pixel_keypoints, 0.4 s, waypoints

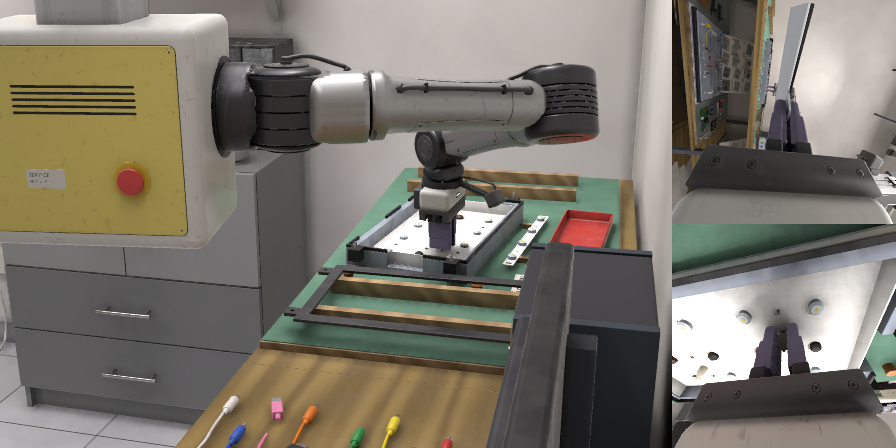R 187 28 1635, 3 94 35, -42 33 -84, 11. L -503 -85 1865, 99 -8 12, -4 -95 -31, 2. Base. Camera 586, -2 -95 -31

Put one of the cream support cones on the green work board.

R639408456638508452635514458 L189442500249428500251440499 B500500500
